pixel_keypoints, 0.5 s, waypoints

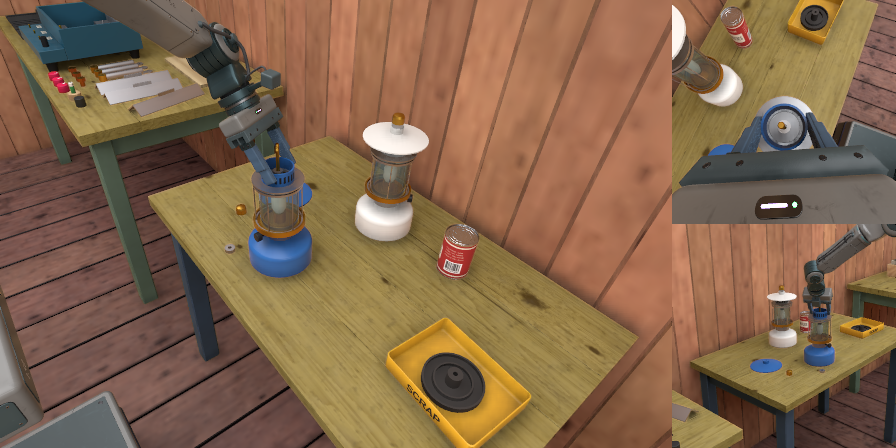R -104 -102 809, 44 82 37, -41 55 -73, 61. Base. Camera 661, 5 -77 -63

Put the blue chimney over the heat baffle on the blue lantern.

R409326500455398508428435492
